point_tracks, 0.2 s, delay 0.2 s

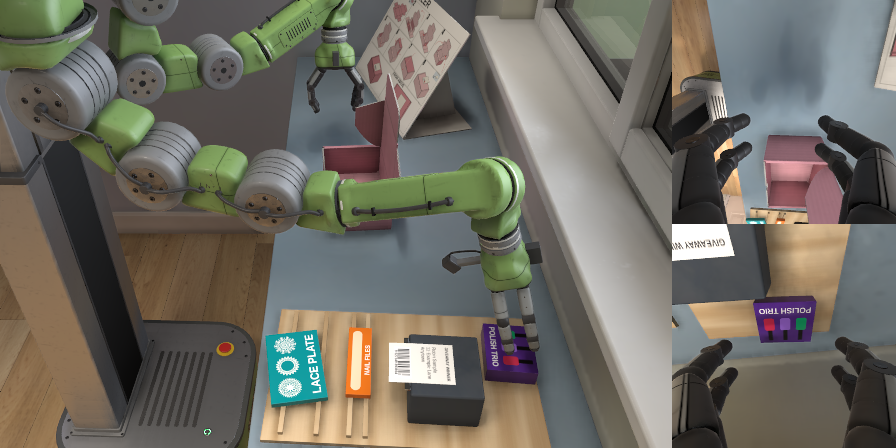R 286 140 1018, 31 75 58, 11 -63 77, 115, tips 18 -66 147, 18 66 147, -18 65 147, -18 -65 147. L -1 -287 1541, 2 89 46, 100 -5 5, 75, tips 18 46 147, 18 -46 146, -18 -46 146, -18 46 147. Base. Camera 1623, 0 -77 -64
0: (503.1, 256.3, 0.949)
1: (520.2, 344.4, 0.966)
2: (510.9, 281.3, 1.070)
3: (0.018, -0.066, 0.147)
4: (0.018, 0.066, 0.147)
5: (-0.018, 0.065, 0.147)
6: (-0.018, -0.065, 0.147)
10: (333.6, 52.9, 1.485)
11: (354.4, 102.7, 1.543)
12: (314.7, 104.2, 1.538)
13: (0.018, 0.046, 0.147)
14: (0.018, -0.046, 0.146)
15: (-0.018, -0.046, 0.146)
16: (-0.018, 0.046, 0.147)
base: (0.000, 0.000, 0.000)

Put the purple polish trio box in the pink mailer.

0: (501.8, 268.6, 0.967)
1: (518.7, 354.8, 0.985)
2: (509.7, 291.6, 1.089)
10: (333.9, 53.1, 1.485)
11: (354.6, 102.8, 1.543)
12: (315.0, 104.3, 1.538)
13: (0.018, 0.046, 0.146)
16: (-0.018, 0.046, 0.146)
